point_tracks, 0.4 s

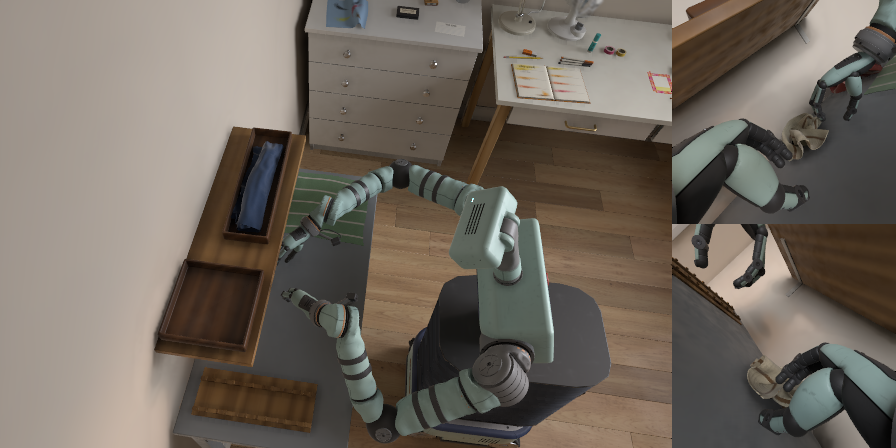R -158 107 1449, -47 73 50, -66 10 -75, 32, tips 13 17 104, 18 62 105, 3 62 105. L -102 207 1328, -26 25 93, 82 57 7, 32, tips 13 -17 104, 17 -62 105, 4 -62 105. Base. Camera 2111, 4 -55 -83
0: (298.4, 230.0, 1.388)
1: (287.3, 258.5, 1.468)
2: (273.9, 261.2, 1.429)
3: (0.013, 0.017, 0.104)
4: (0.018, 0.062, 0.105)
5: (0.003, 0.062, 0.105)
10: (305.7, 295.6, 1.216)
11: (304.6, 306.3, 1.330)
12: (288.5, 295.2, 1.327)
13: (0.013, -0.017, 0.104)
14: (0.017, -0.062, 0.105)
15: (0.004, -0.062, 0.105)
base: (0.000, 0.000, 0.000)

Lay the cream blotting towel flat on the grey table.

0: (289.8, 238.4, 1.392)
1: (278.7, 266.4, 1.471)
2: (265.3, 269.4, 1.431)
3: (0.013, 0.016, 0.104)
10: (305.7, 295.6, 1.216)
11: (304.7, 306.2, 1.330)
12: (288.5, 295.1, 1.327)
15: (0.003, -0.062, 0.105)
